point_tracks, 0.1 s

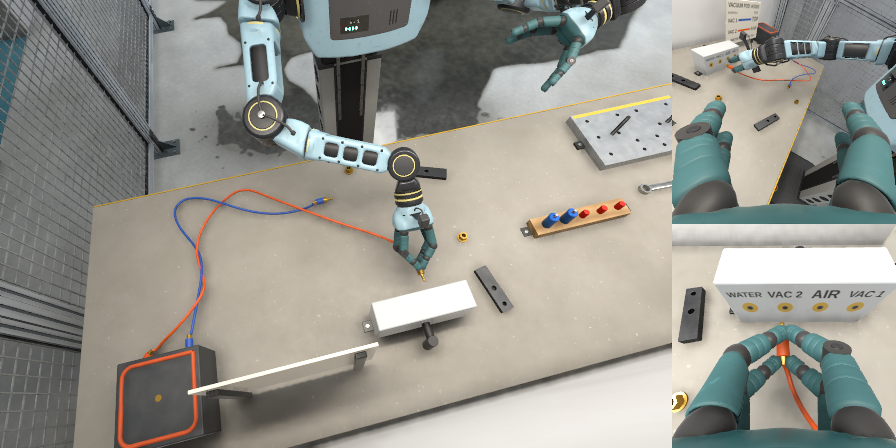R 185 83 801, 20 95 25, -97 22 -8, 0, tips 19 -2 131, 19 7 132, -19 8 131, -19 -10 131. L 427 -359 773, -81 57 13, -57 -82 6, 112, tips 19 66 131, 19 -66 131, -19 -66 131, -19 66 131. Base. Camera 828, -3 -45 -89
0: (409.4, 208.7, 0.771)
1: (421.5, 258.7, 0.802)
2: (413.0, 260.7, 0.800)
3: (0.019, -0.002, 0.131)
4: (0.019, 0.007, 0.132)
5: (-0.019, 0.008, 0.131)
6: (-0.019, -0.010, 0.131)
10: (581.3, 22.1, 0.757)
11: (513.4, 34.0, 0.776)
12: (549.9, 82.0, 0.769)
13: (0.019, 0.066, 0.131)
14: (0.019, -0.066, 0.131)
15: (-0.019, -0.066, 0.131)
16: (-0.019, 0.066, 0.131)
base: (0.000, 0.000, 0.000)

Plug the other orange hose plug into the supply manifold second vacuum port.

0: (409.4, 210.7, 0.773)
1: (421.4, 260.5, 0.803)
2: (413.0, 262.6, 0.802)
3: (0.019, 0.022, 0.115)
4: (0.019, -0.029, 0.106)
5: (-0.019, -0.025, 0.107)
6: (-0.019, 0.023, 0.108)
